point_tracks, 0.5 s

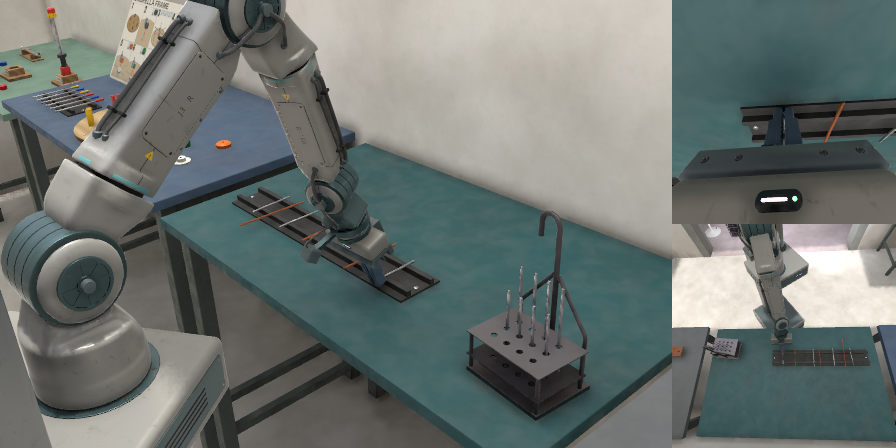R 72 94 1317, 35 69 63, -64 -31 70, 3. Base. Camera 1522, -7 -88 -46
0: (352.9, 229.9, 1.241)
1: (380.1, 278.7, 1.309)
2: (371.4, 274.0, 1.325)
base: (0.000, 0.000, 0.000)

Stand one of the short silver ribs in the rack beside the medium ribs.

0: (348.4, 211.0, 1.220)
1: (375.7, 261.4, 1.289)
2: (367.8, 257.3, 1.303)
